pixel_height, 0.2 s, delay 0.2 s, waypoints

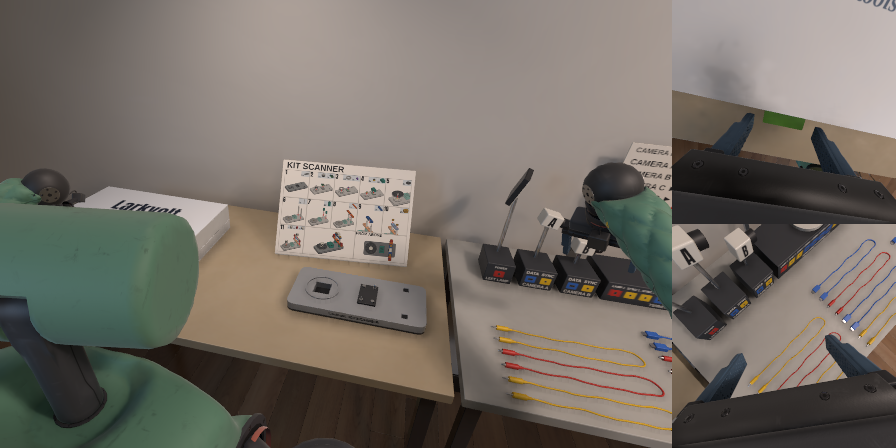R 595 424 646, 41 88 24, 71 -14 -69, 110. L -638 591 777, 2 100 8, 98 0 -20, 80. Base. Camera 679, 3 50 86, 100 -6 0

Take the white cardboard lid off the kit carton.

R597255256 L081263065 B500500500
